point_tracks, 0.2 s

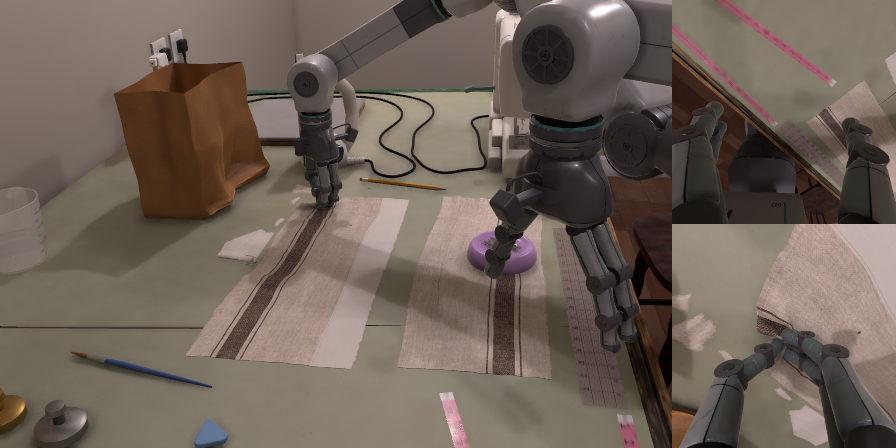R -25 -47 1323, 7 89 44, 51 35 -78, 0, tips 0 -9 147, 12 6 148, -12 6 147. L 205 68 654, 7 90 44, -55 -34 77, 126, tips 0 75 145, 12 -74 147, -12 -74 147. Camera 564, -6 -89 -44
0: (316.6, 139.4, 1.270)
1: (319.2, 196.9, 1.331)
2: (324.4, 200.2, 1.315)
3: (0.000, -0.009, 0.147)
4: (0.012, 0.006, 0.148)
5: (-0.012, 0.006, 0.147)
10: (560.5, 177.6, 0.601)
11: (494.9, 265.0, 0.710)
12: (616.9, 329.1, 0.598)
13: (0.000, 0.075, 0.145)
14: (0.012, -0.074, 0.147)
15: (-0.012, -0.074, 0.147)

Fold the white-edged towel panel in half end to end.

0: (321.5, 140.7, 1.245)
1: (324.8, 199.0, 1.306)
2: (328.6, 202.9, 1.289)
3: (0.000, 0.008, 0.139)
4: (0.012, -0.007, 0.142)
5: (-0.012, -0.005, 0.142)
10: (562.0, 177.6, 0.600)
11: (496.0, 265.0, 0.709)
12: (618.5, 329.3, 0.597)
